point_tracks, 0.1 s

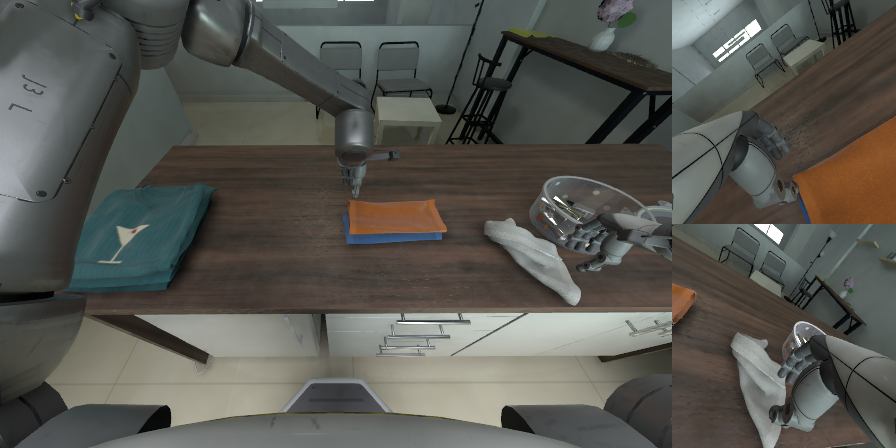R 520 66 478, 2 63 78, 40 -72 57, 41, tips 14 22 134, 25 79 135, 7 80 135, -11 80 132. L 56 -106 657, 4 68 73, 3 73 -68, 42, tips 14 -22 134, 25 -80 135, 7 -80 135, -11 -80 131. Base. Head 0 49. Camera 1378, 0 -66 -75
0: (636.4, 217.2, 0.385)
1: (582.0, 265.6, 0.461)
2: (575.6, 242.8, 0.496)
3: (0.014, 0.022, 0.134)
4: (0.025, 0.079, 0.135)
5: (0.007, 0.080, 0.135)
6: (-0.011, 0.080, 0.132)
10: (355.2, 149.0, 0.569)
11: (354.9, 193.5, 0.636)
12: (353.1, 180.4, 0.678)
13: (0.014, -0.022, 0.134)
14: (0.025, -0.080, 0.135)
15: (0.007, -0.080, 0.135)
16: (-0.011, -0.080, 0.131)
base: (0.000, 0.000, 0.000)
head: (0.001, 0.849)

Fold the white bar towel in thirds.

0: (635.4, 231.8, 0.397)
1: (583.1, 276.0, 0.474)
2: (574.7, 252.0, 0.510)
4: (0.025, 0.080, 0.135)
10: (355.2, 148.8, 0.569)
11: (354.8, 193.3, 0.636)
12: (353.1, 180.2, 0.678)
13: (0.014, -0.021, 0.134)
14: (0.024, -0.080, 0.135)
head: (0.002, 0.849)
